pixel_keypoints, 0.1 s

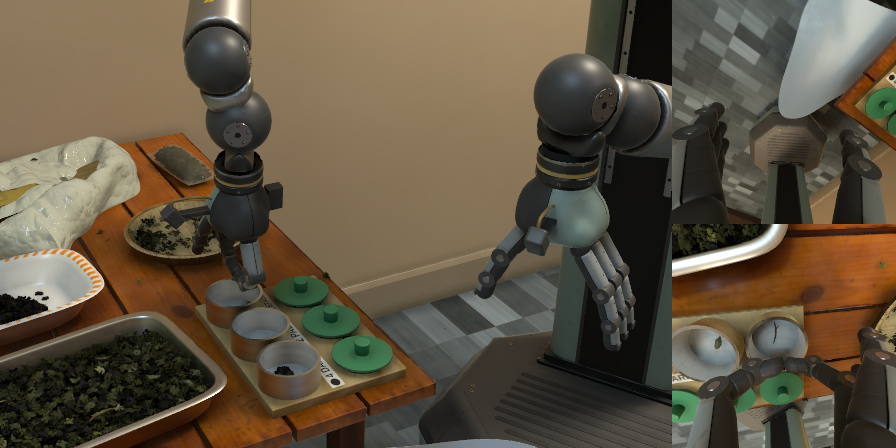R -126 71 1303, -6 82 56, -46 -52 72, 0, tips 0 -10 129, 23 86 141, 0 8 130, -23 86 141. L 226 85 1058, 0 89 46, -85 -24 47, 126, tips 0 76 145, 23 -74 147, 0 -74 147, -23 -74 147. Base. Camera 724, 0 -89 -46

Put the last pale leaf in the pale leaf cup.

R418505462419628465412614465t500503498i500500500m500496497r500500501 L724466500649590500780648500 B500500500
